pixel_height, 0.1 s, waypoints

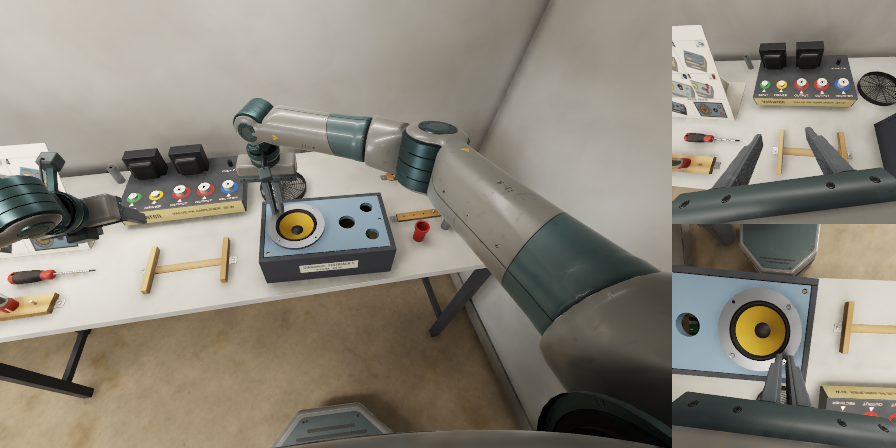R -154 589 516, 0 100 0, -100 0 -5, 8. L -480 513 403, -20 82 54, 94 0 35, 78. Base. Camera 724, 0 79 62, 100 0 0

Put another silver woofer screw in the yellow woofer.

R276208133500578501493 L119223211500501500500 B500500500
